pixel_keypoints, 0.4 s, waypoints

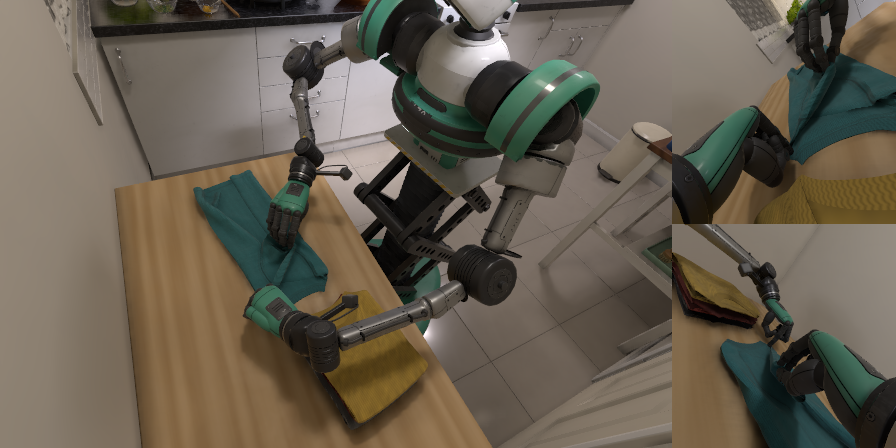R -107 39 808, -20 93 31, -16 28 -95, 0, tips 16 46 121, 20 60 125, 4 58 125, -12 52 122, -27 55 110. L -149 182 734, -38 38 85, 63 78 -7, 0, tips 21 -44 80, 19 -40 121, 6 -44 75, -10 -40 66, -22 -39 59. Base. Camera 1485, 11 -64 -76

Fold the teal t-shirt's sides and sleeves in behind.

R462451503455522503453526503t503522488i500481492m500491496r500500500l500501500 L443610502433632502427621502t500500500i500499500m500500500r500500500l500499500 B500500500
